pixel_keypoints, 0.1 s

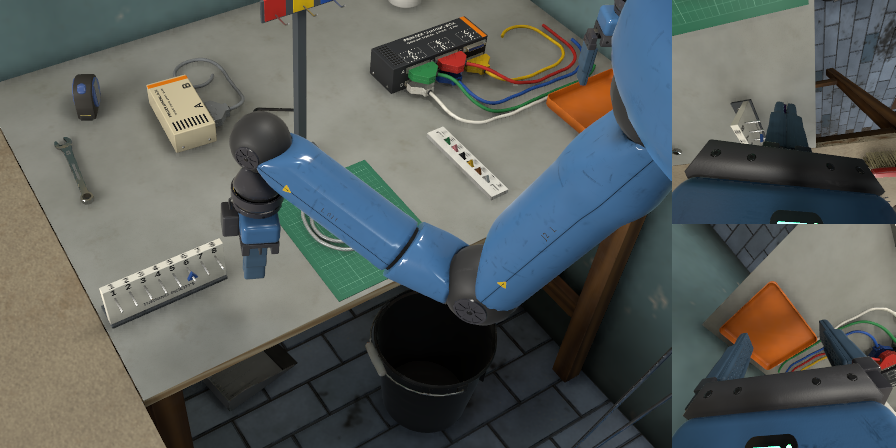R 467 -252 1442, -3 68 73, -100 3 -6, 94. L -114 60 1195, -10 71 69, 19 70 -69, 4. Base. Camera 1013, 2 -68 -73

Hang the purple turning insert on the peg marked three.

R794185500 L380492485387598484384583481 B500500500
